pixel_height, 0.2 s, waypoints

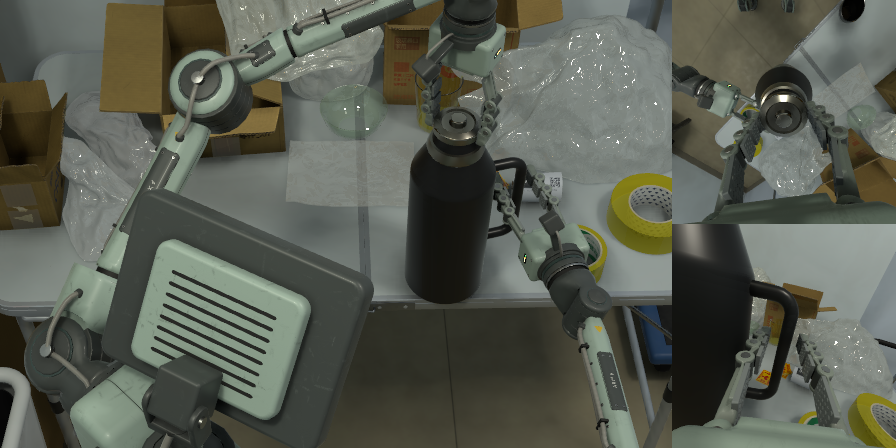R 249 1185 1092, -28 0 96, 96 0 28, 41. L 151 1023 1055, 0 100 0, -86 0 51, 63. Camera 1356, -1 76 65, 100 1 0

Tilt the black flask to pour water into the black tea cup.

R515181170500500500500 L458120332500499500487
